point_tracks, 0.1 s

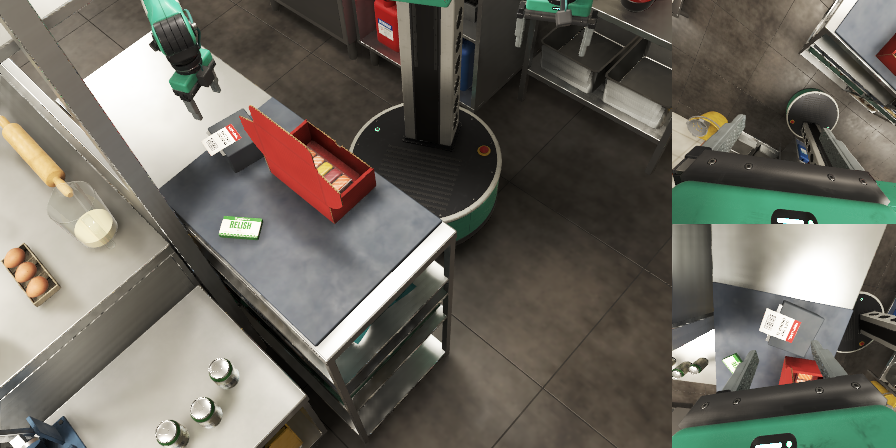R -307 -291 1462, 14 49 86, 41 -82 40, 78. L 420 -352 1207, 14 51 85, -93 -23 29, 110. Base. Camera 2161, -14 -51 -85
0: (187.9, 64.2, 1.359)
1: (195.2, 115.8, 1.443)
2: (215.5, 85.3, 1.482)
10: (560.4, -7.6, 1.105)
11: (516.2, 38.0, 1.226)
12: (584.6, 47.9, 1.188)
base: (0.000, 0.000, 0.000)

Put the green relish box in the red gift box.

0: (192.3, 91.9, 1.362)
1: (199.9, 142.8, 1.443)
2: (218.3, 110.2, 1.486)
10: (560.9, -8.1, 1.105)
11: (516.5, 37.7, 1.226)
12: (585.0, 47.6, 1.188)
